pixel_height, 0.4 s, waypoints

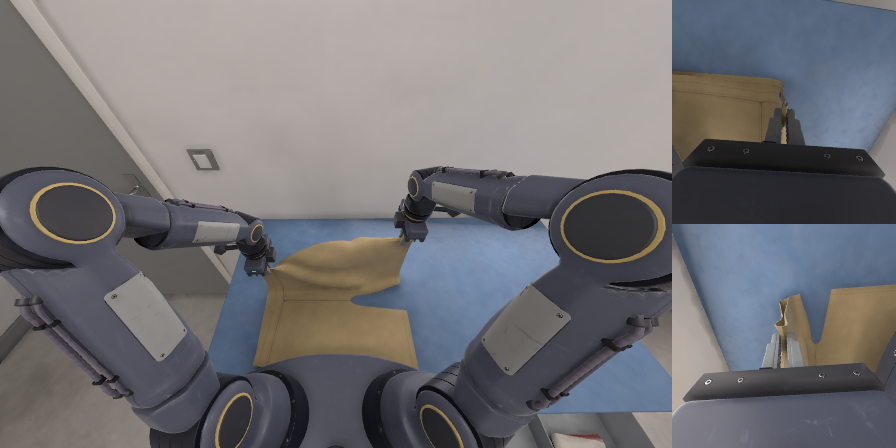R 199 527 405, 0 100 9, 1 9 -100, 9. L -216 623 359, 0 100 8, -1 -8 100, 6. Base. Camera 959, 0 75 66, 100 0 0

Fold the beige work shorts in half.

R407245452500500500497 L264273347509500501499 B500500500
